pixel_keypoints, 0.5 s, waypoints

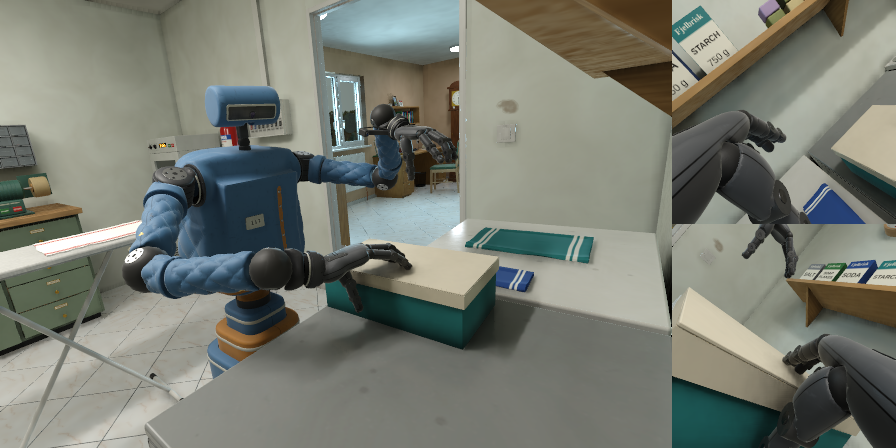R 82 117 685, 67 63 39, 66 -75 9, 96, tips 17 -13 121, 29 108 123, 6 109 124, -18 107 121. L 224 -141 859, 30 95 -11, -45 25 86, 96, tips 17 13 122, 29 -106 123, 6 -107 125, -18 -107 121. Camera 1214, -9 -96 -25

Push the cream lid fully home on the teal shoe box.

R501537504522624503559562504t500500500i499493503m500492502r500499501 L573348498t500500500m500500500
